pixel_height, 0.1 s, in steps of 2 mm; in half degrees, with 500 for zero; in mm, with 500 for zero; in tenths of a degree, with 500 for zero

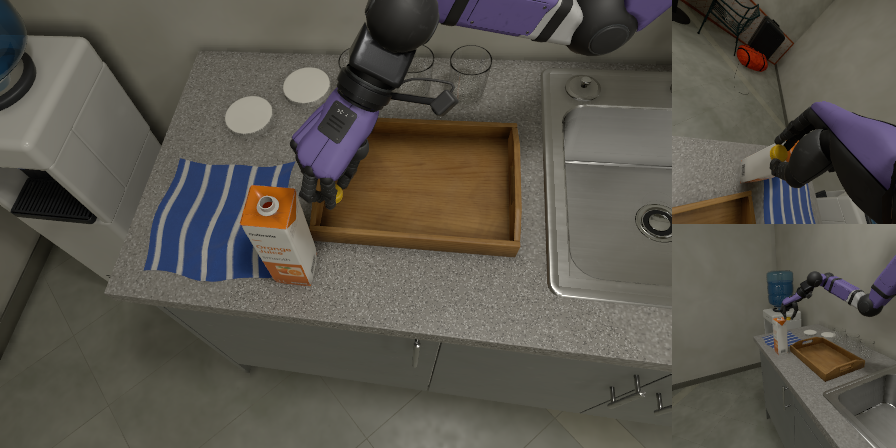R -67 559 350, -16 99 0, -65 -10 -75, 20, tips 14 28 122, 23 63 123, 6 64 123, -8 28 64, -17 31 56. Base. Camera 1727, -10 88 47, 99 11 0

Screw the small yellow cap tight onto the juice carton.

R298182597500485501485t502511496i499495499m500494497r500500499l501500501 B500500500
